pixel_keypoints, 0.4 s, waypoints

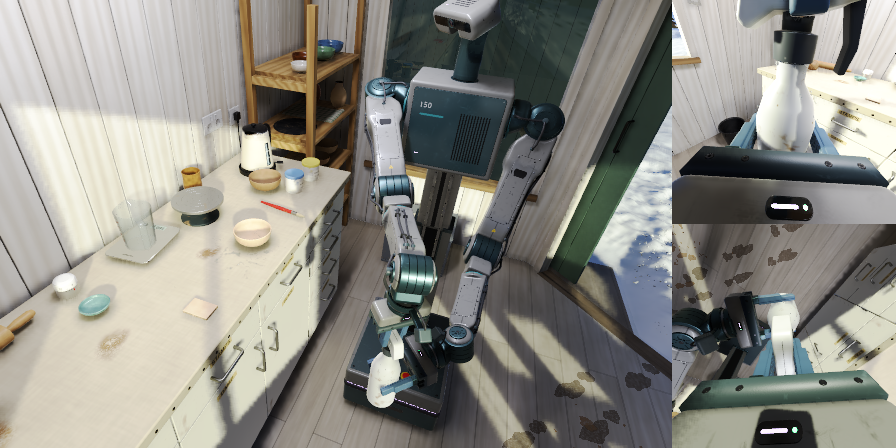R 118 245 849, -10 74 66, -94 15 -30, 23. L 99 350 912, -94 30 -19, -33 -55 77, 64. Camera 919, 5 -82 -57

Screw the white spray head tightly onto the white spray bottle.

R565617499558666495549669504 L588697501535706496548746505
